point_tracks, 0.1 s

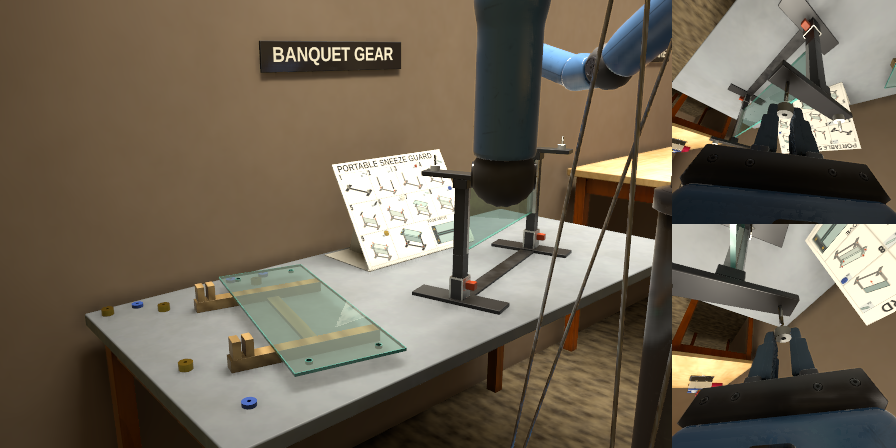R 506 -285 1722, 8 71 70, -99 -1 12, 20. L 335 -163 1273, 7 71 70, -99 -1 11, 19. Base. Camera 532, -2 -97 -25
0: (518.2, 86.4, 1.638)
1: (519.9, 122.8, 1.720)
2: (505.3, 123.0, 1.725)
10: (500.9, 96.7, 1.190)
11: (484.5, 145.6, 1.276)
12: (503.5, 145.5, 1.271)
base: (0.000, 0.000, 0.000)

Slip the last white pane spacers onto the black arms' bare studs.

0: (518.4, 87.0, 1.638)
1: (516.2, 123.4, 1.722)
2: (508.9, 123.5, 1.724)
10: (500.4, 97.6, 1.190)
11: (489.0, 146.4, 1.275)
12: (498.7, 146.4, 1.273)
